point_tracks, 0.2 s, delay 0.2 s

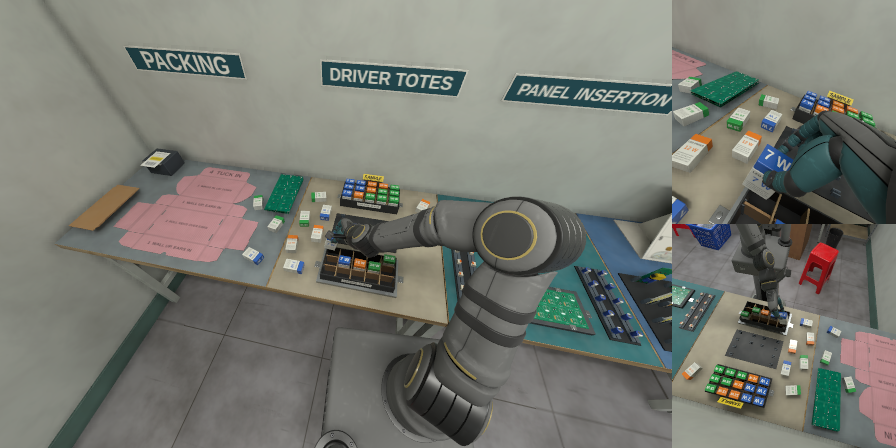R -6 39 753, -50 46 74, 20 -77 61, 12, tips 12 22 104, 13 56 105, 5 37 58. Base. Camera 752, 0 -62 -78
0: (353.8, 217.4, 0.665)
1: (332.3, 239.0, 0.744)
2: (334.2, 231.2, 0.763)
3: (0.012, 0.022, 0.104)
4: (0.013, 0.056, 0.105)
5: (0.005, 0.037, 0.058)
base: (0.000, 0.000, 0.000)

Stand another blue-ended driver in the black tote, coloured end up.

0: (344.2, 219.2, 0.677)
1: (332.5, 241.4, 0.767)
2: (333.7, 236.5, 0.778)
3: (0.013, 0.030, 0.103)
4: (0.014, 0.049, 0.104)
5: (0.005, 0.037, 0.055)
